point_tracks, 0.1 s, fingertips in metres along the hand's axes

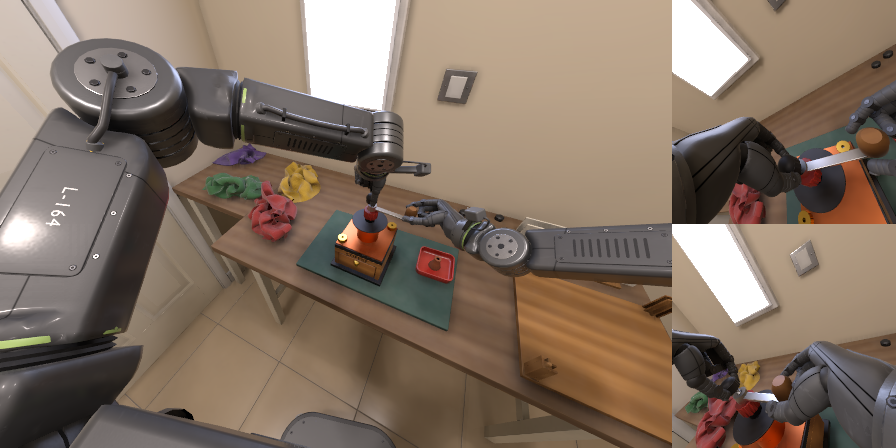R 169 -26 519, -85 -1 52, 41 -64 65, 18, tips 13 18 104, 13 61 105, 5 36 62, -8 34 56, -18 33 50. L 86 -64 530, 0 71 70, -7 70 -71, 12, tips 13 -23 105, 13 -55 105, 6 -38 53, -8 -36 47, -18 -35 43. Base. Camera 576, 0 -71 -70
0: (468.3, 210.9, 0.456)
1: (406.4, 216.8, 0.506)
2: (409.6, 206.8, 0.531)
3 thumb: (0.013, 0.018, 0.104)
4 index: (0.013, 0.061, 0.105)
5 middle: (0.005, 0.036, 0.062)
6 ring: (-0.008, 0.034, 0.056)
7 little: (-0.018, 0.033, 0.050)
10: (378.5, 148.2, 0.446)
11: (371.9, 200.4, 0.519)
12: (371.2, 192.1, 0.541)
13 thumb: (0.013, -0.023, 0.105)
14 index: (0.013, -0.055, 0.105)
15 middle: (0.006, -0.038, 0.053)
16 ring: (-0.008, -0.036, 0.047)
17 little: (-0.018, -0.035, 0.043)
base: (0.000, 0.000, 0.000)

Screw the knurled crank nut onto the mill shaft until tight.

0: (468.3, 210.9, 0.456)
1: (406.4, 216.9, 0.506)
2: (409.6, 206.8, 0.531)
5 middle: (0.006, 0.036, 0.062)
6 ring: (-0.009, 0.034, 0.056)
10: (378.4, 149.5, 0.448)
11: (371.7, 199.7, 0.525)
12: (371.3, 194.5, 0.539)
13 thumb: (0.015, -0.034, 0.102)
14 index: (0.015, -0.044, 0.102)
